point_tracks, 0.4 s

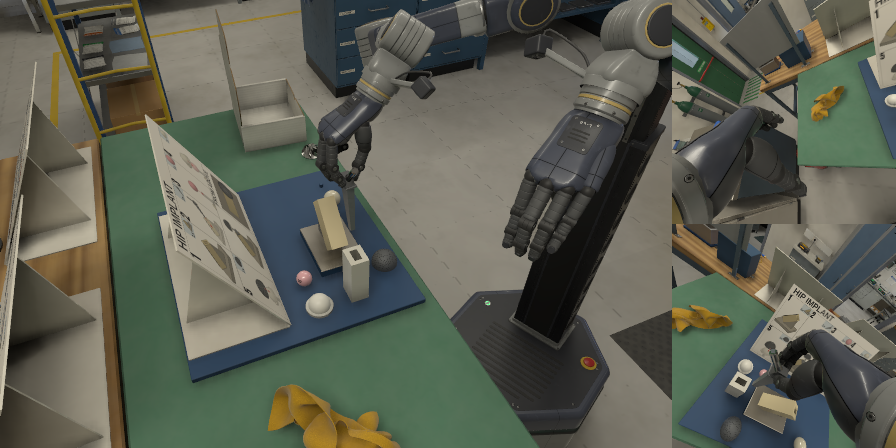R 18 -81 863, 3 81 59, -91 26 -31, 10, tips 15 34 124, 24 59 125, 6 59 125, -10 41 57, -22 41 51. L 253 -9 640, 3 74 68, 68 -51 52, 96, tips 15 12 123, 21 -106 124, 4 -106 125, -13 -107 122, -28 -104 102. Base. Camera 797, -3 -74 -67
0: (344.0, 108.7, 0.792)
1: (353.4, 173.1, 0.867)
2: (337.4, 177.1, 0.858)
3: (0.015, 0.034, 0.124)
4: (0.024, 0.059, 0.125)
5: (0.006, 0.059, 0.125)
6: (-0.010, 0.041, 0.057)
7: (-0.022, 0.041, 0.051)
10: (561.8, 134.9, 0.559)
11: (557.0, 194.0, 0.670)
12: (513.0, 240.4, 0.609)
13: (0.015, 0.012, 0.123)
14: (0.021, -0.106, 0.124)
15: (0.004, -0.106, 0.125)
16: (-0.013, -0.107, 0.122)
17: (-0.028, -0.104, 0.102)
base: (0.000, 0.000, 0.000)

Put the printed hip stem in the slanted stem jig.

0: (312.8, 69.0, 0.876)
1: (329.1, 135.8, 0.924)
2: (319.1, 138.3, 0.918)
3: (0.017, 0.052, 0.118)
4: (0.022, 0.050, 0.122)
5: (0.006, 0.050, 0.121)
6: (-0.010, 0.043, 0.056)
7: (-0.021, 0.042, 0.051)
10: (560.0, 133.0, 0.560)
11: (555.6, 192.4, 0.672)
12: (511.6, 238.5, 0.611)
